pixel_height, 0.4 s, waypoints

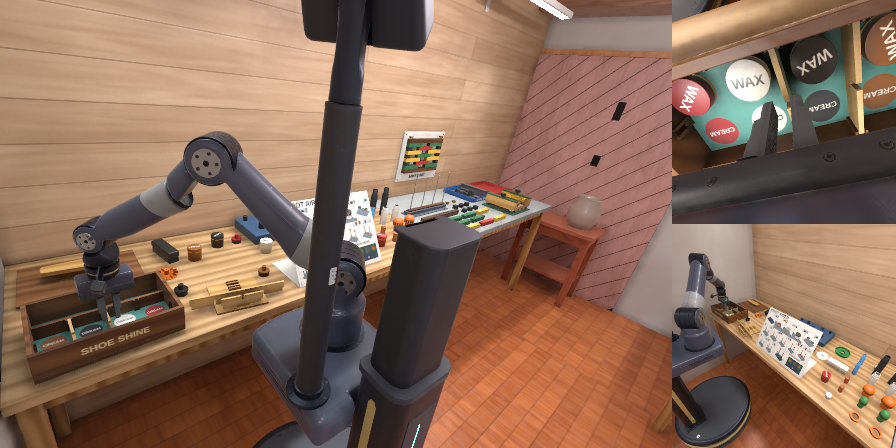R -493 611 697, 0 100 1, -74 0 -68, 16. Base. Camera 688, 5 39 92, 99 -12 0

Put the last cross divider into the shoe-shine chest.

R133293122500474500506 B500500500
